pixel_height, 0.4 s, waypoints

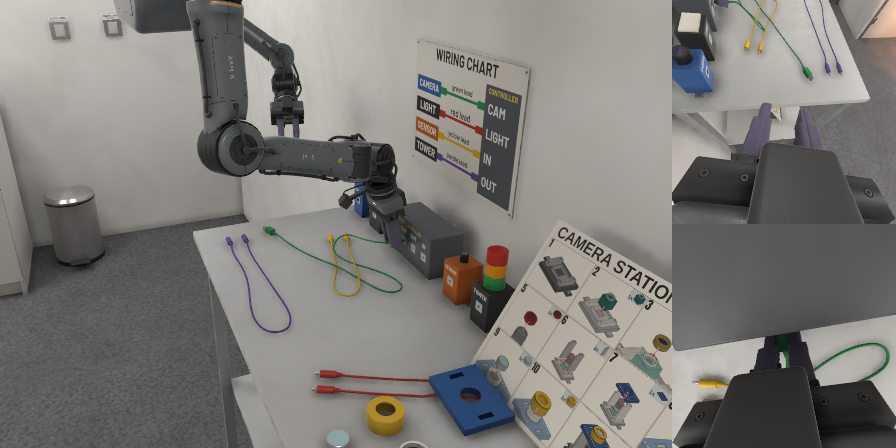R 127 633 1281, 22 97 8, 37 0 -93, 15. L -135 504 1657, 10 56 -82, -99 0 -13, 30. Base. Camera 685, 0 42 91, 100 1 0

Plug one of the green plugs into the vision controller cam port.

R398235056501500499485 L289138181500500500500 B500500500
